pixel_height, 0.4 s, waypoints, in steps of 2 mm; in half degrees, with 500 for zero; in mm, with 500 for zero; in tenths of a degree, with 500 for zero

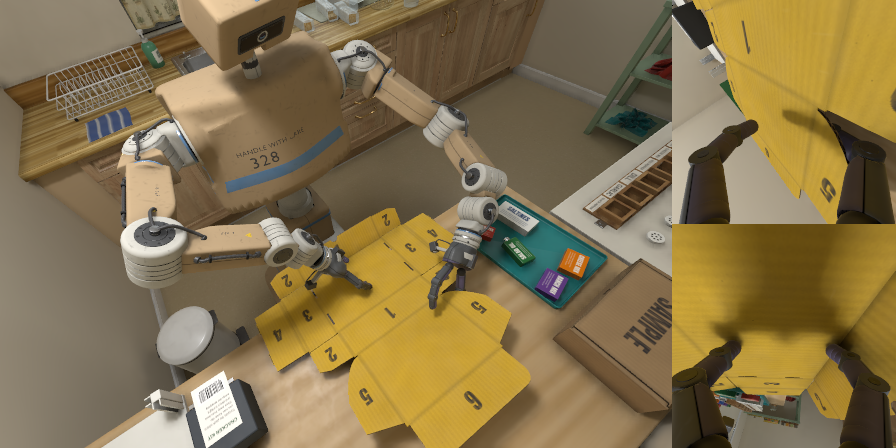R -31 738 384, 49 85 17, -54 14 83, 93, tips 0 -55 146, 0 54 147. L 166 687 261, -43 47 -77, 63 77 12, 57, tips 0 37 146, 0 -36 146. Base. Camera 1609, -9 80 60, 99 12 0

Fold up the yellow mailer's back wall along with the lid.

R355273431513500509493t500501500i500493501 L434293471482527473499t500500500i500500500 B500500500
